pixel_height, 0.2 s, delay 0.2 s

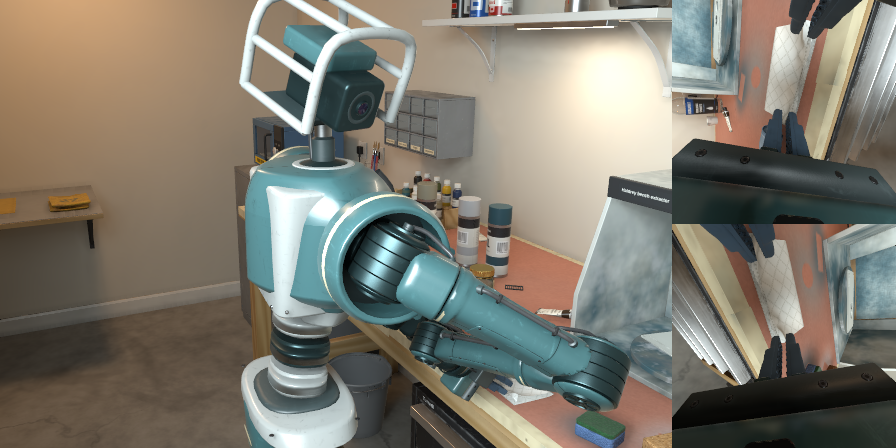R 311 629 1076, 72 60 35, 57 -80 20, 7. L 274 630 1178, 78 60 17, -57 80 -20, 7. Base. Camera 668, 0 28 96, 100 1 0

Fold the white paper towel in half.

R509379047484500545501 L476352047485501545501 B500500500
